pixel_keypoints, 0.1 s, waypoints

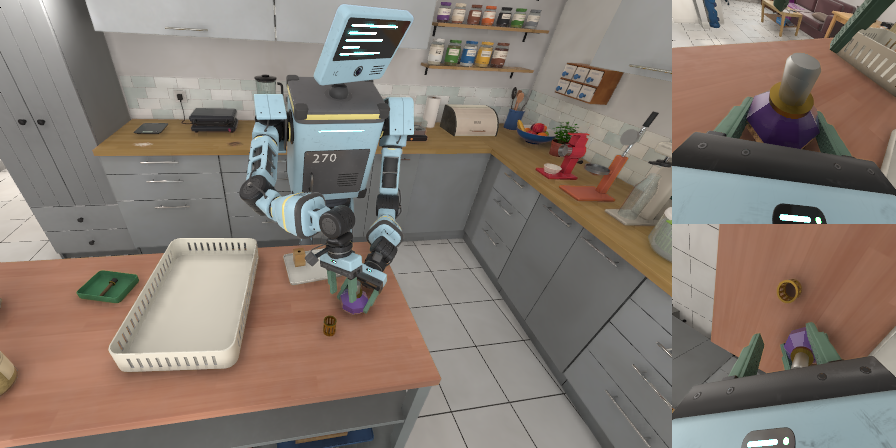R 19 189 838, 7 94 35, -73 -19 66, 60. L 52 237 930, -51 73 -46, -85 -34 41, 80. Base. Camera 744, 6 -82 -57

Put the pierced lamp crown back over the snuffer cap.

R498548509516610512488607481 L534568499503605498529625502 B500500500
